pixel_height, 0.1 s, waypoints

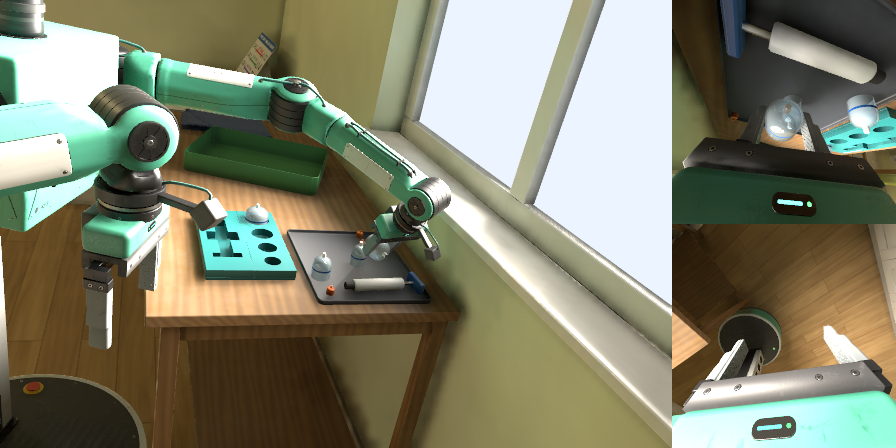R -169 392 554, 0 100 0, -11 0 -99, 110. L 200 564 1159, -27 83 49, -87 1 -49, 49. Base. Camera 633, 7 41 91, 98 -18 0

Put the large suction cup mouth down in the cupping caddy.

R125304242500500500500 L379242083499499500496 B500500500
